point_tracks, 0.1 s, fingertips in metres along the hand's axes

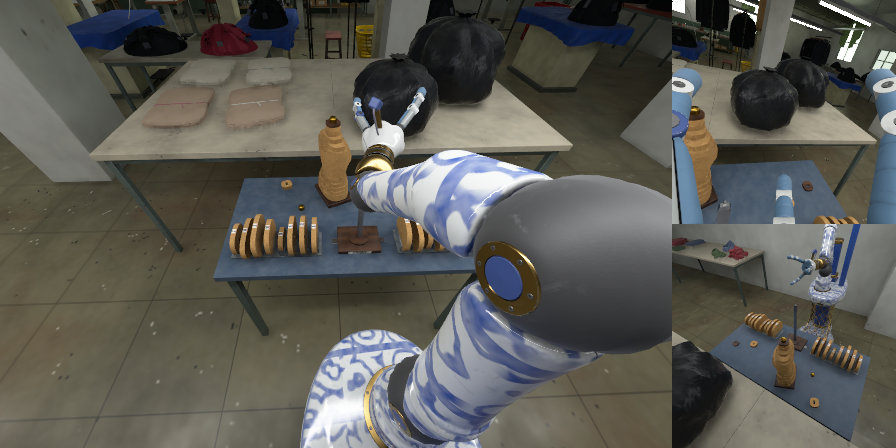R 126 -254 597, 26 -78 57, 94 34 4, 142, tips 0 -82 147, 71 41 147, -71 41 147. Base. Head -7 49. Camera 832, 0 -66 -75
0: (380.9, 145.9, 0.529)
1: (356.5, 102.1, 0.593)
2: (420.8, 127.0, 0.600)
3 thumb: (0.000, -0.082, 0.147)
4 index: (0.071, 0.041, 0.147)
5 middle: (-0.071, 0.041, 0.147)
base: (0.000, 0.000, 0.000)
head: (-0.121, 0.849)

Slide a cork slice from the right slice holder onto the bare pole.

0: (374.7, 146.4, 0.534)
1: (359.6, 93.9, 0.581)
2: (413.2, 136.2, 0.618)
base: (0.000, 0.000, 0.001)
head: (-0.119, 0.850)
